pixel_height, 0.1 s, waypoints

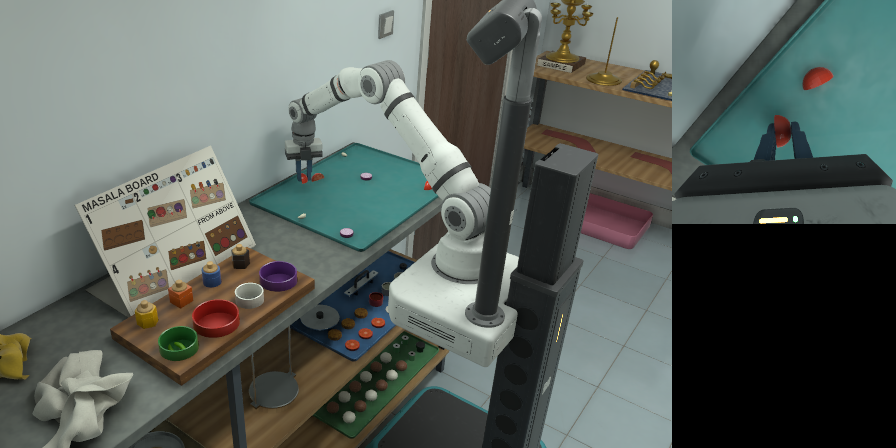R -95 991 1924, 0 100 0, 98 0 22, 20. Base. Camera 1043, 0 52 86, 100 -1 0

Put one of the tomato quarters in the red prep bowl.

R298180081500501499499 B500500500
